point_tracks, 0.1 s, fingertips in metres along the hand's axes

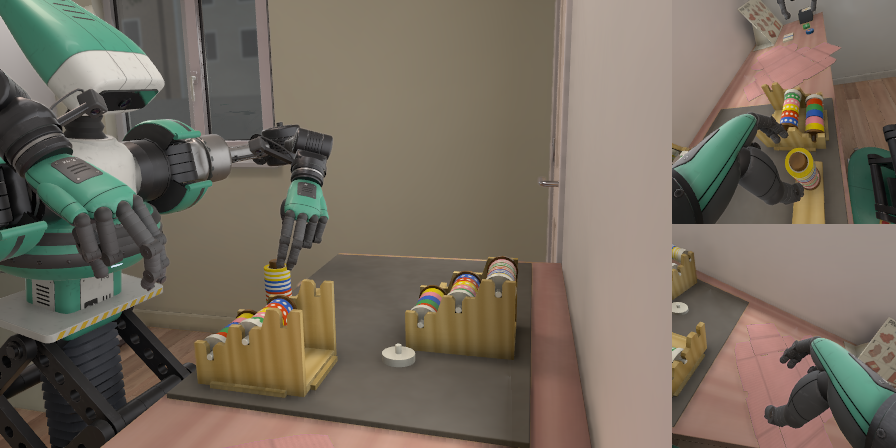R -230 51 640, 12 93 35, 88 6 -47, 65, tips 15 7 124, 23 87 125, 6 87 125, -10 40 66, -22 39 59. L -91 54 1031, -25 96 16, -16 -20 97, 69, tips 15 -5 124, 24 -89 125, 7 -89 125, -10 -40 64, -21 -39 58. Base. Camera 1260, -4 -98 -20
0: (95.4, 163.6, 0.598)
1: (97.7, 265.9, 0.660)
2: (153.1, 273.6, 0.620)
3 thumb: (0.015, 0.007, 0.124)
4 index: (0.023, 0.087, 0.125)
5 middle: (0.006, 0.087, 0.125)
6 ring: (-0.010, 0.040, 0.066)
7 little: (-0.022, 0.039, 0.059)
10: (299.8, 187.9, 1.012)
11: (281.6, 247.7, 1.074)
12: (285.4, 260.5, 0.987)
13 thumb: (0.015, -0.005, 0.124)
14 index: (0.024, -0.089, 0.125)
15 middle: (0.007, -0.089, 0.125)
16 ring: (-0.010, -0.040, 0.064)
17 little: (-0.021, -0.039, 0.058)
base: (0.000, 0.000, 0.000)

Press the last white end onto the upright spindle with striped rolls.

0: (95.6, 163.7, 0.598)
1: (97.9, 266.1, 0.660)
2: (153.2, 273.8, 0.620)
6 ring: (-0.010, 0.040, 0.065)
7 little: (-0.021, 0.040, 0.059)
10: (319.2, 176.5, 0.988)
11: (301.9, 238.8, 1.051)
12: (308.5, 251.2, 0.965)
16 ring: (-0.010, -0.040, 0.066)
17 little: (-0.021, -0.039, 0.059)
